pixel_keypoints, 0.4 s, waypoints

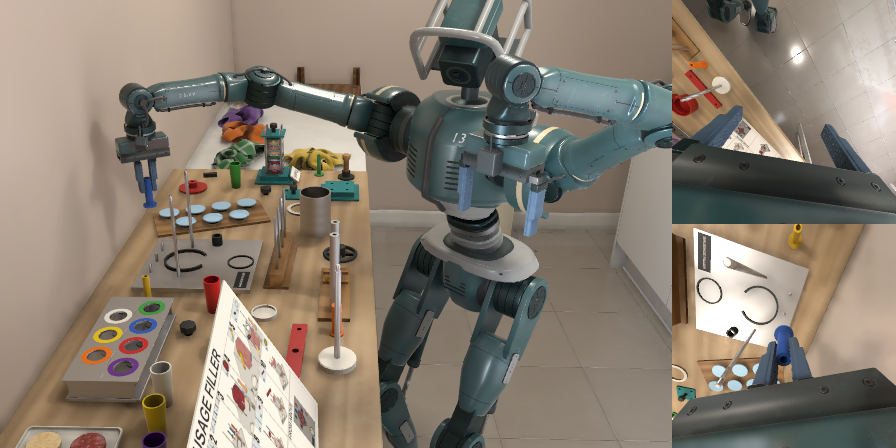R -439 -88 1587, 0 90 44, -88 21 -43, 17. L 246 -15 1042, -1 90 44, 68 32 -66, 110. Base. Camera 826, 1 -90 -43

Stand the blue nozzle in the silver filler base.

R310428527320496524311498529 L667373500
